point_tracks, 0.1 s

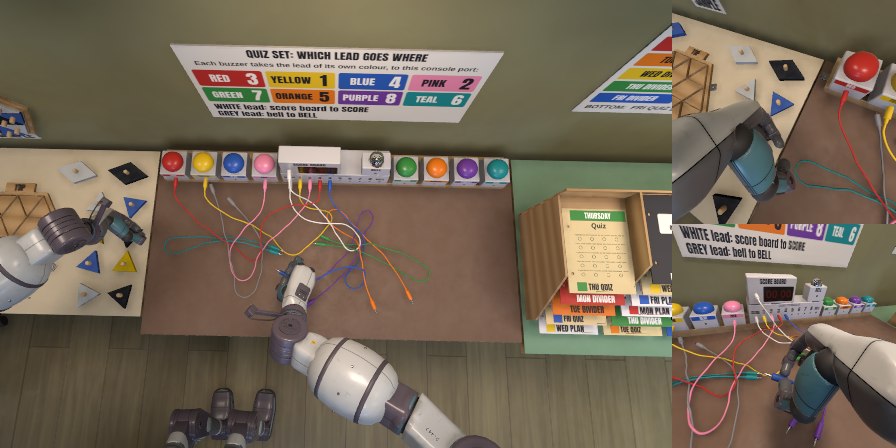R -132 142 1131, -35 -5 94, 58 -79 18, 0, tips 25 43 133, 30 67 136, 9 56 79. L -558 30 1168, 53 37 77, 63 44 -64, 10, tips 24 -36 133, 26 -80 135, 9 -54 93. Base. Camera 1236, 1 -22 -98
0: (298.7, 282.3, 1.019)
1: (285.1, 277.3, 1.129)
2: (289.5, 271.4, 1.133)
3: (0.025, 0.043, 0.133)
4: (0.030, 0.067, 0.136)
5: (0.009, 0.056, 0.079)
10: (99.9, 217.5, 1.076)
11: (142.2, 235.8, 1.158)
12: (138.8, 231.0, 1.177)
13: (0.024, -0.036, 0.133)
14: (0.026, -0.080, 0.135)
15: (0.009, -0.054, 0.093)
base: (0.000, 0.000, 0.000)

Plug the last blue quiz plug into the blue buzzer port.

0: (284.5, 275.7, 1.021)
1: (271.6, 272.9, 1.131)
2: (275.5, 266.7, 1.134)
3: (0.027, 0.053, 0.129)
4: (0.030, 0.056, 0.129)
5: (0.009, 0.056, 0.078)
10: (99.9, 217.4, 1.076)
11: (142.2, 235.7, 1.158)
12: (138.8, 230.9, 1.178)
14: (0.026, -0.081, 0.135)
